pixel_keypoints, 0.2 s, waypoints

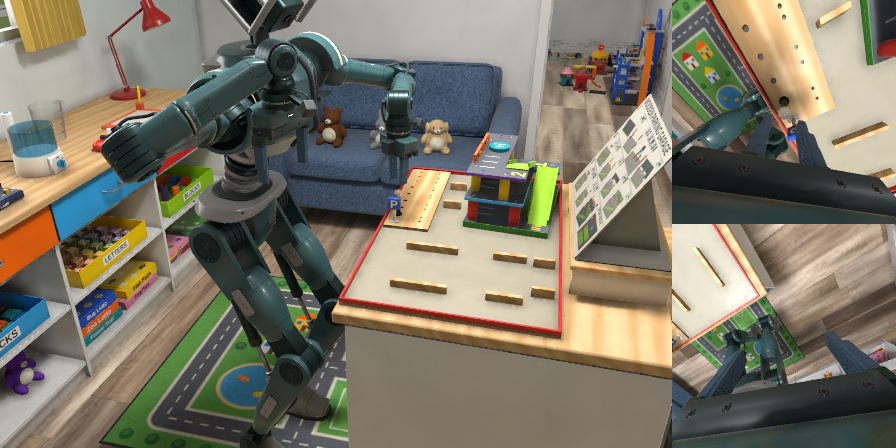R -101 -112 1211, 3 89 46, -57 39 -73, 110. L 169 -127 1696, 4 89 45, 53 37 -76, 34. Base. Camera 800, -3 -89 -46

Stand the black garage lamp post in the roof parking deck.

R443323500 L561374504567442504555433504 B500500500
